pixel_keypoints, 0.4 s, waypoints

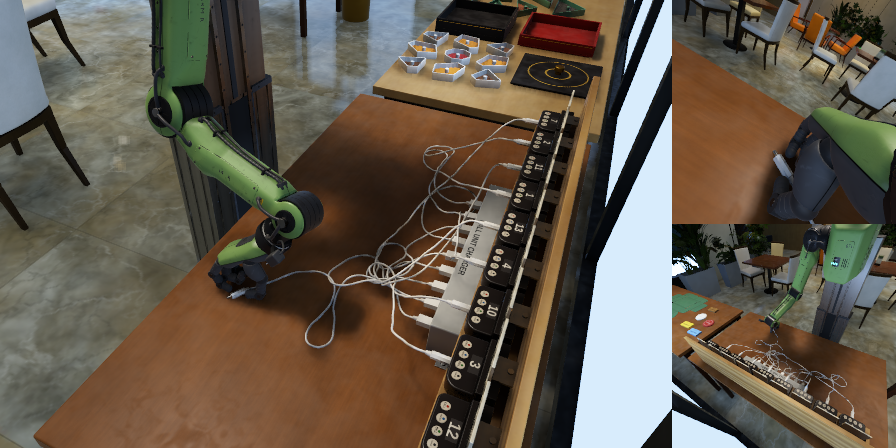R -179 132 977, -7 85 53, -94 -24 25, 15, tips 17 26 106, 17 68 108, 7 44 74, -10 40 66. Base. Camera 1536, 1 -76 -65

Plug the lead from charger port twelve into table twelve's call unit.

R401525500411608501396602499t500504500i500496500m500500500r500500500 B500500500
